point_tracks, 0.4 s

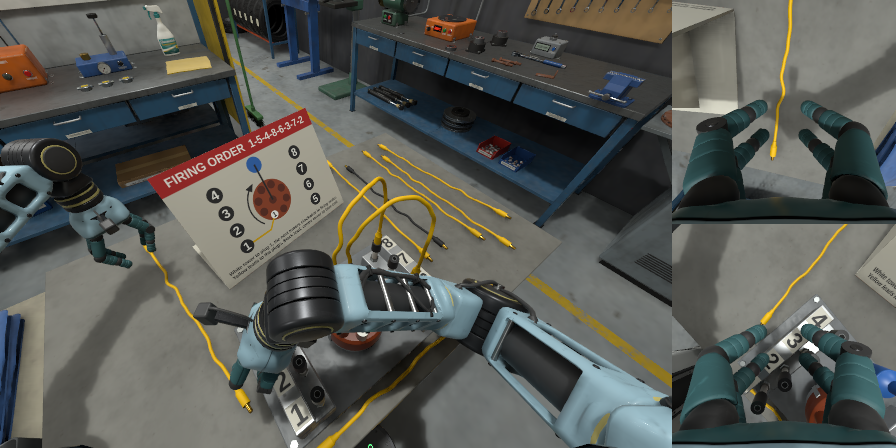R -122 194 394, -42 58 70, 8 -75 66, 34, tips 18 -25 131, 19 25 131, -19 25 131, -19 -25 131. L -435 58 560, 13 72 68, -61 60 -52, 34, tips 18 25 131, 19 -25 131, -19 -25 131, -19 25 131. Base. Head 0 49. Camera 590, 0 -66 -75
0: (274.9, 326.9, 0.310)
1: (249.4, 370.0, 0.376)
2: (259.5, 331.7, 0.412)
3: (0.018, -0.025, 0.131)
4: (0.019, 0.025, 0.131)
5: (-0.019, 0.025, 0.131)
6: (-0.019, -0.025, 0.131)
10: (91.4, 207.7, 0.478)
11: (120.9, 258.3, 0.546)
12: (146.2, 242.2, 0.574)
13: (0.018, 0.025, 0.131)
14: (0.019, -0.025, 0.131)
15: (-0.019, -0.025, 0.131)
16: (-0.019, 0.025, 0.131)
base: (0.000, 0.000, 0.000)
head: (-0.002, 0.851)

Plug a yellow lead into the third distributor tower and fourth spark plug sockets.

0: (226.0, 343.3, 0.306)
1: (221.3, 377.6, 0.383)
2: (242.3, 341.4, 0.417)
3: (0.018, -0.026, 0.131)
10: (89.6, 199.1, 0.499)
11: (116.2, 247.3, 0.571)
12: (141.0, 233.0, 0.598)
